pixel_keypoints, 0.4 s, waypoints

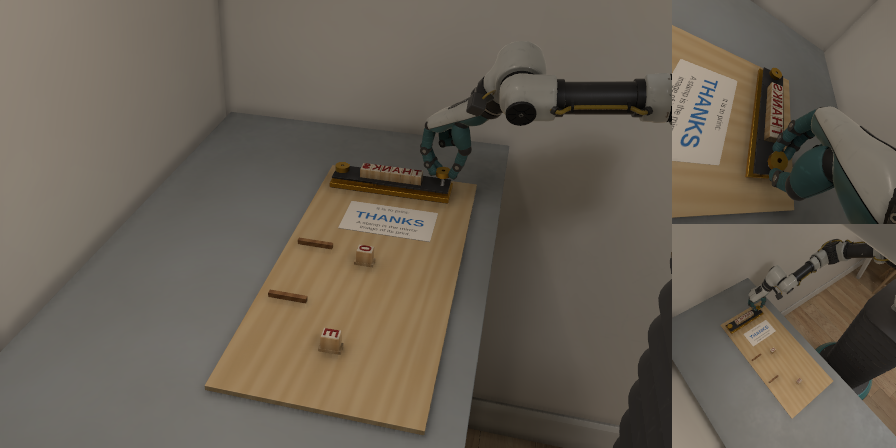R 185 -95 1271, -1 85 53, -80 -32 50, 17, tips 15 29 124, 24 62 126, 6 61 125, -10 42 57, -22 41 52. Base. Camera 654, 1 -85 -53

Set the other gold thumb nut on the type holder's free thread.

R612321502612421505601416499t501506499i499494498m500497499r500501498l500500499 B500500500
